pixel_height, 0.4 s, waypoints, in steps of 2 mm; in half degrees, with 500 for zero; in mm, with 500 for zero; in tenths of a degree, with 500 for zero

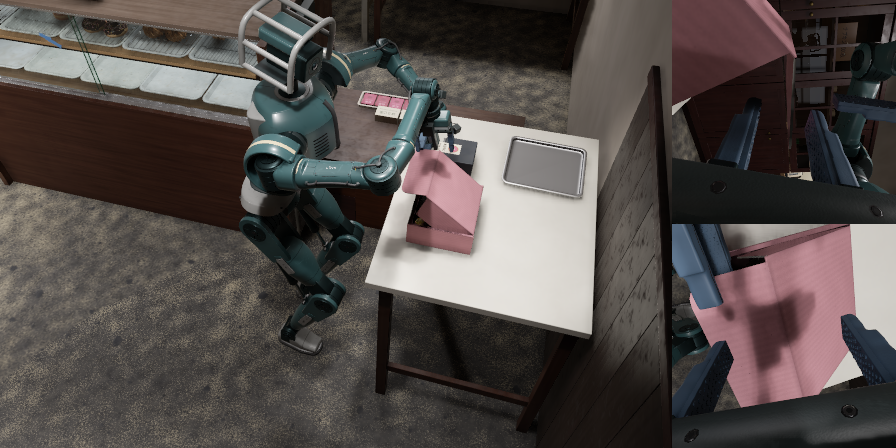R 252 1223 1327, 20 98 -6, 93 -21 -29, 90. L 226 1294 1382, -29 0 -96, -27 -96 8, 38. Base. Camera 2300, -3 76 65, 100 4 0

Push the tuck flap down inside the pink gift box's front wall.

R434146539 L431146499503504485500 B500500500
